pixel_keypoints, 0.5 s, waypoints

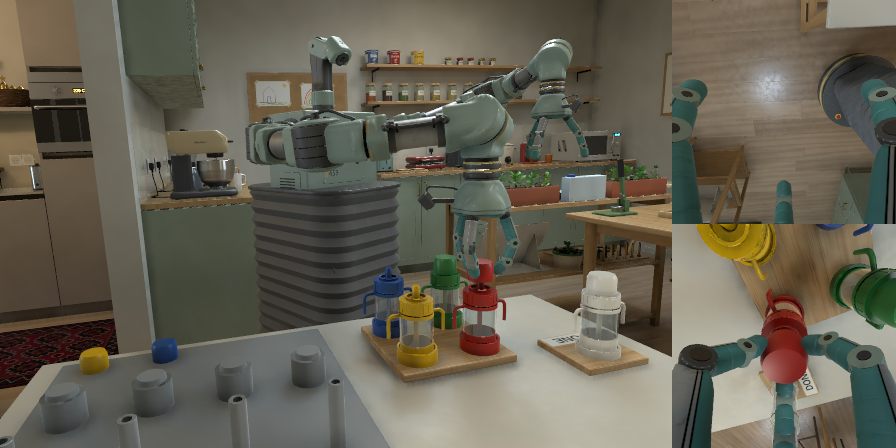R 245 73 758, 4 99 17, 60 -16 78, 36, tips 0 -25 146, 22 13 145, -23 14 146. L 558 -185 1163, 4 98 17, -73 14 -67, 142, tips 0 82 147, 71 -41 147, -71 -41 147. Base. Camera 373, -4 -98 -17

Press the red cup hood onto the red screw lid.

R643470503638578511646569496t500531482i463478472m539476470 L713323500697395500723392500 B500500500
